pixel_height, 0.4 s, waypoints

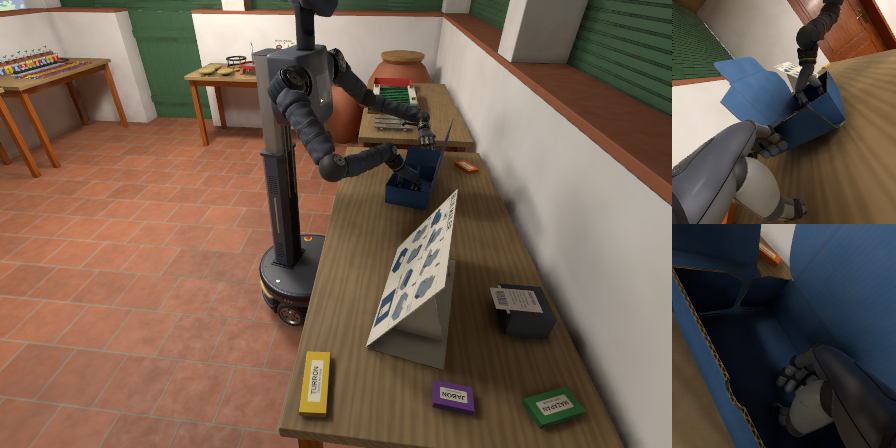R 303 763 1332, 0 100 0, 99 0 13, 22, tips 14 28 124, 21 64 125, 4 65 125, -13 65 121, -28 68 109. L 420 721 1624, -2 85 -52, 4 52 85, 69, tips 15 -5 124, 21 -88 126, 4 -89 125, -12 -89 122, -28 -91 109. Base. Camera 780, 0 57 82, 100 0 0

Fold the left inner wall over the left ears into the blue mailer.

R406193006500500501489t502510498i500496499m500498499r500500500l500500500 L421154063500500500499t500500500i500500500m500500500r500500500l500500500 B500500500
